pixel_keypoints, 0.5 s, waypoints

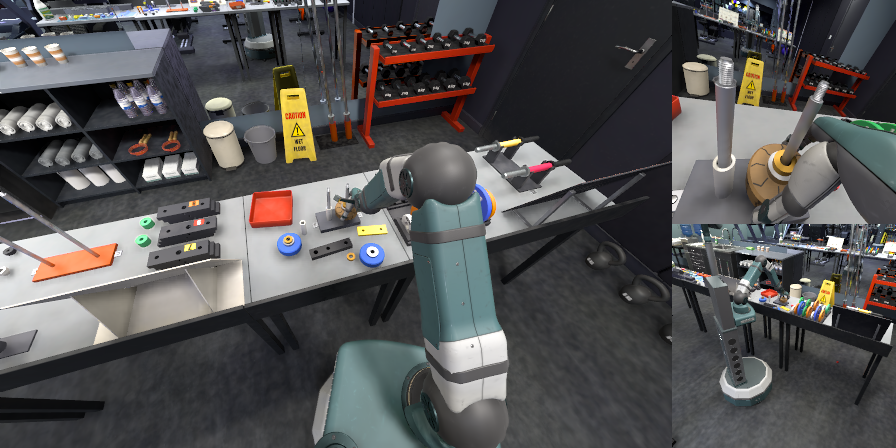R 39 -59 928, -38 48 79, 28 -76 59, 84, tips 15 -3 124, 21 97 126, 4 96 126. Base. Head 11 53. Camera 1543, 0 -61 -79

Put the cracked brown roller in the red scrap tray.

R525446493507486500513462488t501528500i499483501m500491500 B500500500
